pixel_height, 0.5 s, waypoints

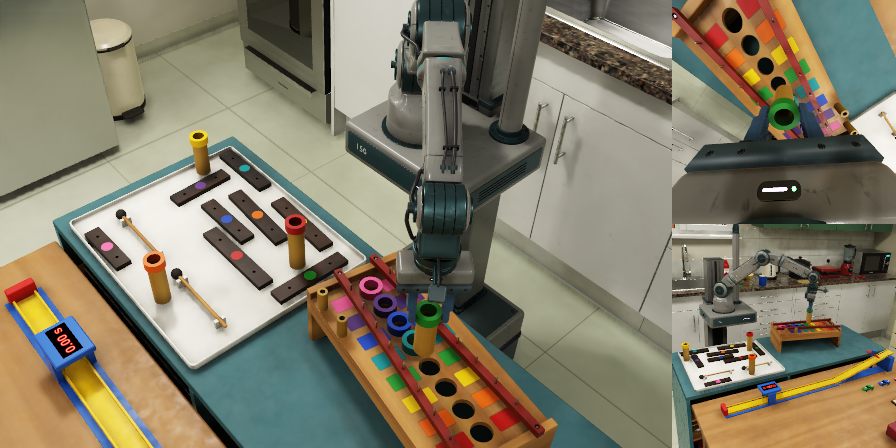R 143 925 782, -1 100 1, -100 -1 0, 42. Base. Camera 1181, 0 68 73, 100 0 0

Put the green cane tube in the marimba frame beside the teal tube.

R434327229499501500490 B500500500
